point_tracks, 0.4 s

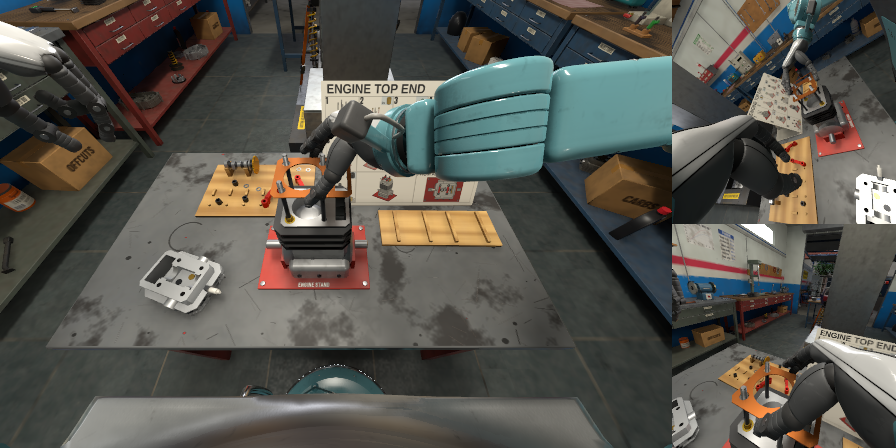R -36 -73 329, -62 45 64, -10 -86 50, 83, tips 17 2 125, 21 101 126, 4 97 125. L -313 -110 281, 0 58 82, -87 41 -28, 11, tips 15 -29 124, 15 -65 125, 6 -43 74. Base. Head 0 55. Camera 495, 0 -57 -82
0: (368.4, 109.5, 0.252)
1: (312.2, 201.4, 0.304)
2: (308.7, 148.9, 0.355)
3: (0.017, 0.002, 0.125)
4: (0.021, 0.101, 0.126)
5: (0.004, 0.097, 0.125)
10: (-48.5, 3.9, 0.183)
11: (70.7, 139.0, 0.277)
12: (99.6, 131.8, 0.286)
13: (0.015, -0.029, 0.124)
14: (0.015, -0.065, 0.125)
15: (0.006, -0.043, 0.074)
base: (0.000, 0.000, 0.000)
head: (0.001, 0.959)

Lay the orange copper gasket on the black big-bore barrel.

0: (363.8, 146.8, 0.292)
1: (314.6, 219.3, 0.346)
2: (311.5, 175.0, 0.392)
3: (0.017, 0.009, 0.126)
4: (0.022, 0.104, 0.125)
5: (0.004, 0.091, 0.125)
10: (-48.5, 4.1, 0.183)
11: (70.5, 139.1, 0.277)
12: (99.7, 131.9, 0.286)
13: (0.015, -0.028, 0.124)
15: (0.006, -0.043, 0.075)
head: (-0.001, 0.960)
